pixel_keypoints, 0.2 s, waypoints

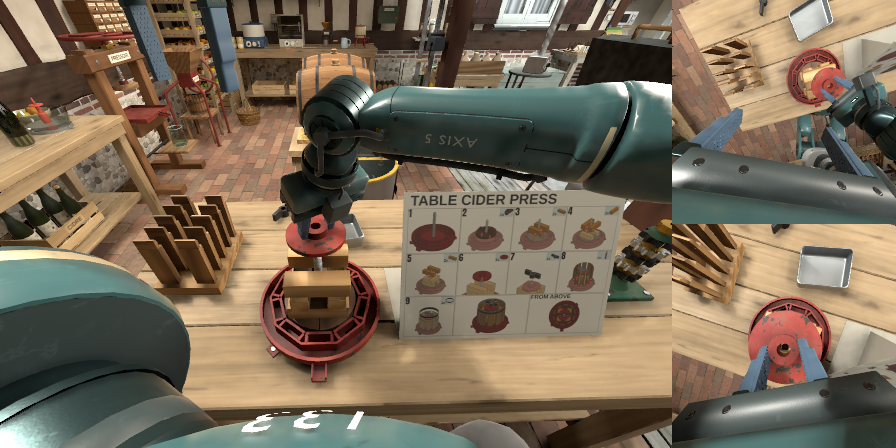R -32 3 436, -18 54 83, 85 -34 40, 39. L -173 -180 314, 0 76 65, 88 31 -37, 110. Base. Head 29 40. Camera 531, 0 -76 -65

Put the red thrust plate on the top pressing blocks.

R491436512475510528486504492 L308098497 B500500500
